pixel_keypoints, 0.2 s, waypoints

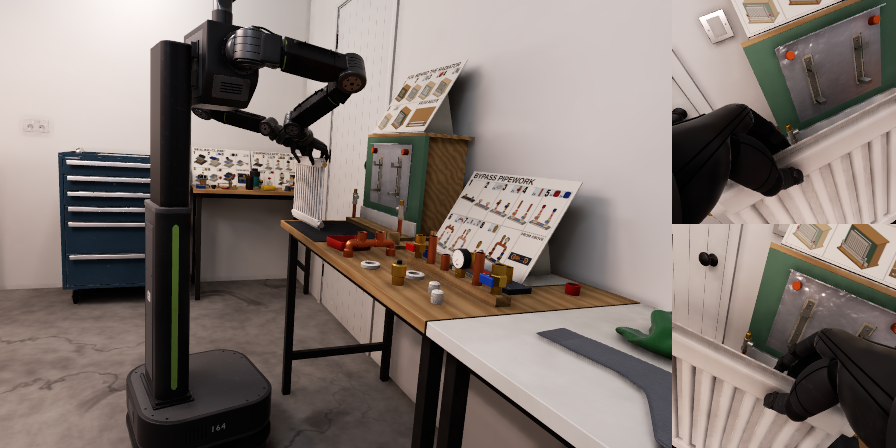R -72 -239 1711, -2 81 58, 91 -22 35, 16, tips 14 24 105, 20 53 105, 3 52 105, -10 52 103, -23 52 92. L -141 -270 1872, 29 95 -15, -92 23 -30, 16, tips 13 -24 105, 16 -54 106, 3 -53 105, -11 -51 103, -24 -52 92. Base. Camera 1078, 7 -99 -16

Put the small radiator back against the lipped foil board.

R480360499478404501484403498t503536482i497480492m500490495r501495498l500496499 L458362499464401501469400498t504462480i500521492m501509496r501506498l501504499 B500500500
